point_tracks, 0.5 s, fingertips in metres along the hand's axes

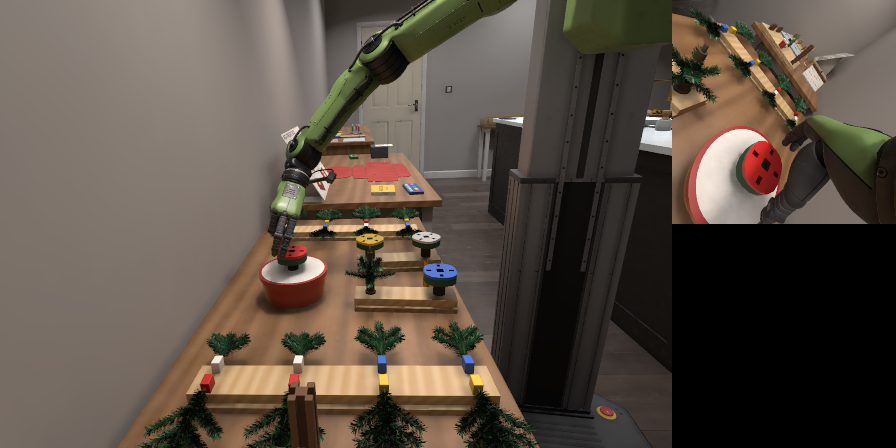R -121 44 858, -27 91 30, -4 30 -95, 89, tips 15 -5 124, 24 99 126, 6 99 125, -10 40 66. Base. Camera 1170, -5 -94 -32
0: (294.9, 193.5, 0.822)
1: (286.5, 234.2, 0.910)
2: (278.1, 250.9, 0.807)
3 thumb: (0.015, -0.005, 0.124)
4 index: (0.024, 0.099, 0.126)
5 middle: (0.006, 0.099, 0.125)
6 ring: (-0.010, 0.040, 0.066)
base: (0.000, 0.000, 0.000)

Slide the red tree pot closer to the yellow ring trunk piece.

0: (304.4, 202.1, 0.830)
1: (294.8, 241.9, 0.917)
2: (287.8, 259.0, 0.814)
4 index: (0.024, 0.099, 0.125)
5 middle: (0.006, 0.099, 0.126)
6 ring: (-0.010, 0.040, 0.065)
